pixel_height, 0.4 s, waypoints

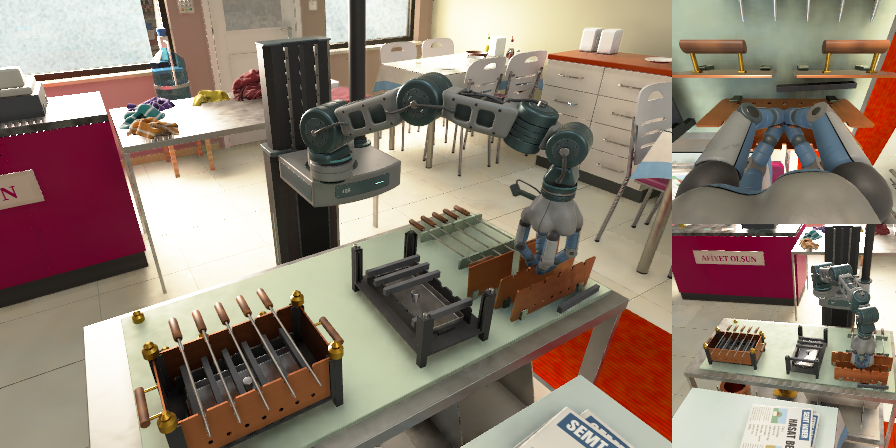R 412 534 764, 0 100 0, 96 1 -28, 3, tips 0 -10 157, 11 0 157, 0 12 156, -12 0 157. Base. Camera 623, -2 49 87, 100 3 0

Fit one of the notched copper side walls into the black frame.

R541257103500500500497t500517490i476500484m500477485r525500484 B500500500
